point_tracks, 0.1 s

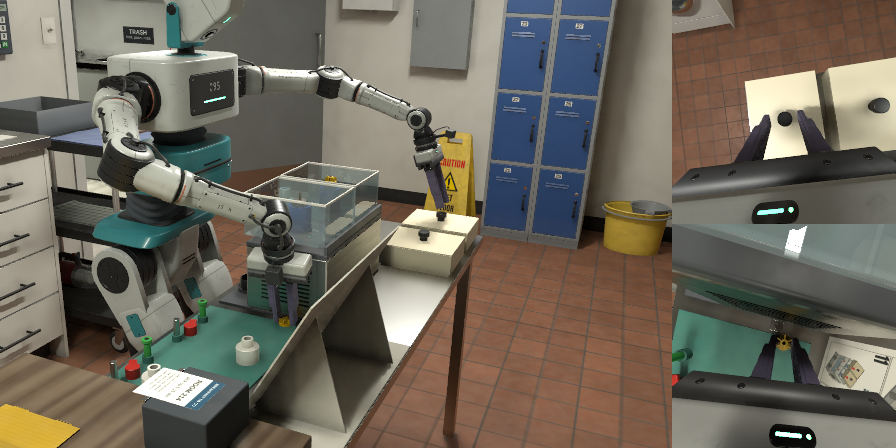R -111 205 1475, 4 84 54, 96 12 -25, 26. L 320 -67 2017, 29 94 17, -39 28 -88, 50. Base. Camera 687, 3 -95 -32
0: (279.9, 272.6, 1.409)
1: (274.7, 314.4, 1.480)
2: (294.3, 317.6, 1.469)
10: (430.6, 162.6, 1.996)
11: (438.1, 203.7, 1.987)
12: (443.9, 197.9, 2.048)
base: (0.000, 0.000, 0.000)

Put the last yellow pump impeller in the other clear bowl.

0: (280.0, 256.4, 1.397)
1: (277.3, 299.7, 1.467)
2: (292.3, 302.1, 1.458)
10: (430.6, 162.6, 1.996)
11: (438.1, 203.7, 1.987)
12: (443.9, 197.8, 2.048)
